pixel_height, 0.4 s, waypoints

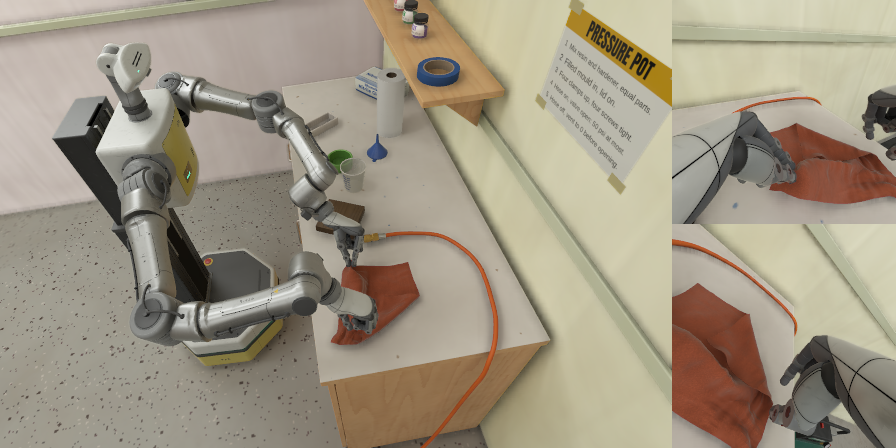R -1 913 446, 1 99 -16, 99 -3 -12, 19, tips 15 27 134, 17 76 136, 7 47 79, -11 44 71. L -16 906 640, 5 82 -57, -100 3 -4, 0, tips 17 -43 136, 23 -56 136, 7 -48 68, -11 -47 60. Camera 984, -5 76 65, 100 7 0

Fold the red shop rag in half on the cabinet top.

R351327057514508500505t499497500i499503500m500500502r500500501 L351260078t503478492i498516493m500500500r500500500
